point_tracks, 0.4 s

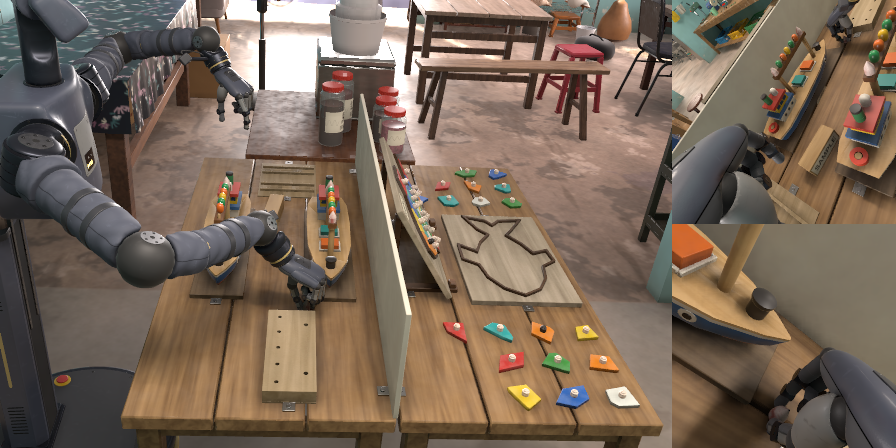R -65 176 1530, -6 87 48, 100 4 6, 3, tips 15 33 124, 17 59 125, 6 43 71, -10 40 63, -21 39 57. L -273 -276 1858, -6 87 49, -83 -31 46, 47, tips 15 -4 124, 15 -89 125, 7 -43 74, -10 -40 66, -21 -39 59. Camera 914, 6 -87 -48
0: (308.1, 256.4, 1.472)
1: (300.6, 302.5, 1.529)
2: (310.9, 302.9, 1.530)
3: (0.015, 0.033, 0.124)
4: (0.017, 0.059, 0.125)
5: (0.006, 0.043, 0.071)
6: (-0.010, 0.040, 0.063)
7: (-0.021, 0.039, 0.057)
10: (232.4, 76.4, 1.800)
11: (223.7, 117.1, 1.874)
12: (242.8, 123.1, 1.843)
13: (0.015, -0.004, 0.124)
14: (0.015, -0.089, 0.125)
15: (0.007, -0.043, 0.074)
16: (-0.010, -0.040, 0.066)
17: (-0.021, -0.039, 0.059)

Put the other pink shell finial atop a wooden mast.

0: (303.5, 234.8, 1.454)
1: (296.7, 282.3, 1.511)
2: (305.9, 282.6, 1.512)
3: (0.016, 0.040, 0.122)
4: (0.016, 0.053, 0.123)
5: (0.007, 0.043, 0.067)
6: (-0.010, 0.040, 0.059)
7: (-0.021, 0.039, 0.054)
10: (232.4, 76.4, 1.800)
11: (223.7, 117.1, 1.874)
12: (242.7, 123.0, 1.843)
16: (-0.010, -0.041, 0.065)
